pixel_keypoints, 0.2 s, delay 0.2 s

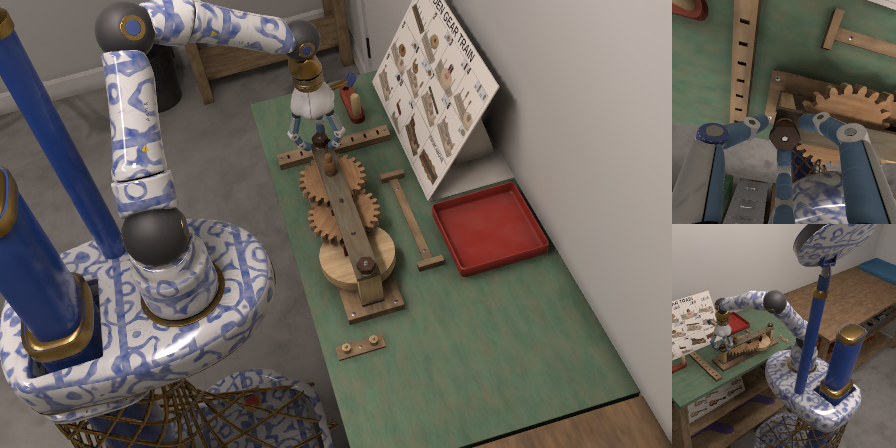R -34 -177 1653, 13 65 75, -3 76 -65, 41, tips 0 -29 147, 25 14 146, -24 14 147. Base. Camera 2092, -13 -65 -75

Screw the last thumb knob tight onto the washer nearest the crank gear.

R474306499472362498495380501t500500500i500500500m500500500 B500500500
